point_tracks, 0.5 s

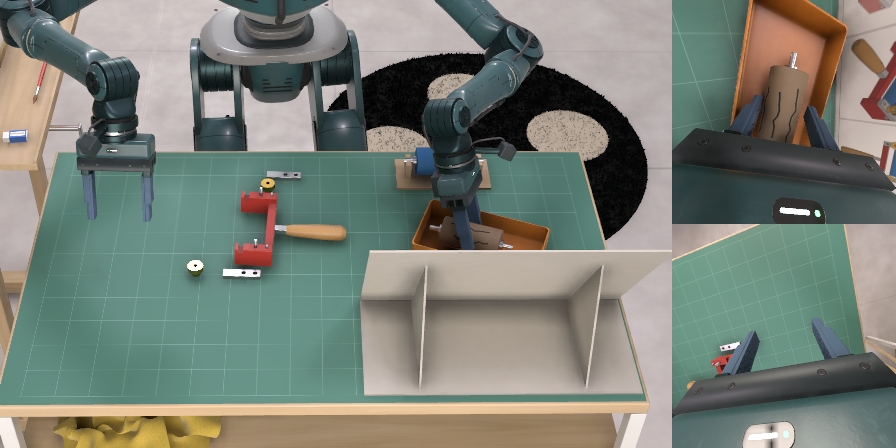R -333 -19 1726, -2 93 37, -100 -3 3, 74. L 227 17 1881, 23 91 35, -31 41 -86, 60. Base. Camera 1344, 2 -72 -69
0: (114.6, 136.0, 1.682)
1: (149.2, 211.5, 1.725)
2: (88.5, 209.7, 1.727)
10: (456.4, 166.9, 1.839)
11: (465.4, 243.0, 1.847)
12: (475.2, 223.1, 1.915)
base: (0.000, 0.000, 0.000)

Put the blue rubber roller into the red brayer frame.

0: (114.4, 135.9, 1.681)
1: (149.1, 211.3, 1.725)
2: (88.4, 209.5, 1.727)
10: (458.5, 119.1, 1.821)
11: (464.9, 197.0, 1.831)
12: (467.8, 176.5, 1.907)
